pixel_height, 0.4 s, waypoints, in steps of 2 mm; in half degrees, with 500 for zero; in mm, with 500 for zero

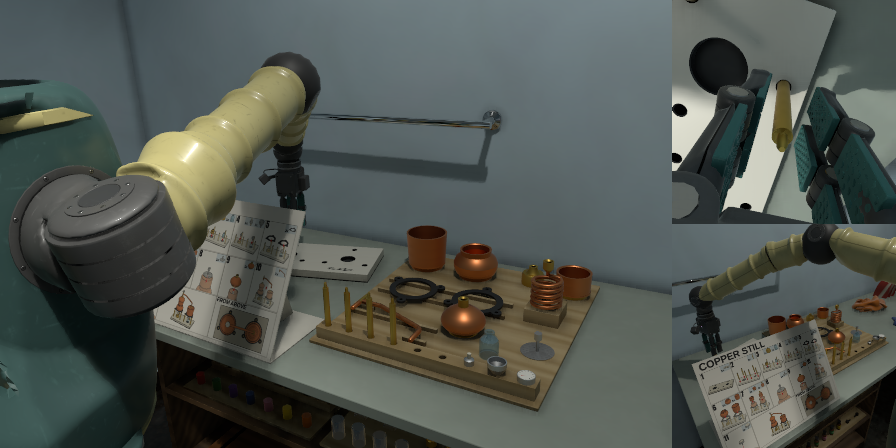R -148 542 1531, 0 100 -1, 31 1 95, 30. Camera 1397, -2 34 94, 100 6 0

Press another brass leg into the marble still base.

R293214437
